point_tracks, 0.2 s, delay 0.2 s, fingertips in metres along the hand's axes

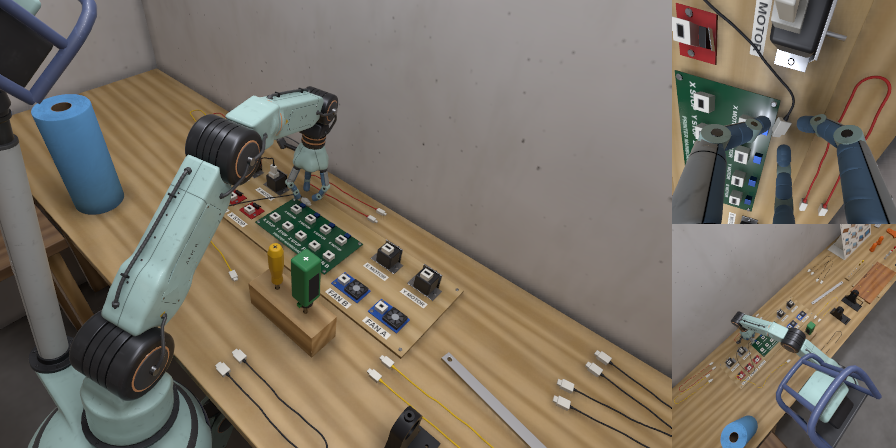R -79 -86 1214, -15 76 63, 84 -24 49, 36, tips 0 -26 147, 22 13 147, -22 13 147. Base. Camera 1679, 4 -73 -69
0: (310.7, 152.8, 1.138)
1: (296.5, 193.4, 1.200)
2: (314.5, 189.2, 1.227)
3 thumb: (0.000, -0.026, 0.147)
4 index: (0.022, 0.013, 0.147)
5 middle: (-0.022, 0.013, 0.147)
base: (0.000, 0.000, 0.000)

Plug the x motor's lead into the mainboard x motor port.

0: (310.8, 154.6, 1.142)
1: (296.6, 194.9, 1.203)
2: (314.5, 190.6, 1.231)
4 index: (0.023, 0.013, 0.146)
5 middle: (-0.023, 0.013, 0.147)
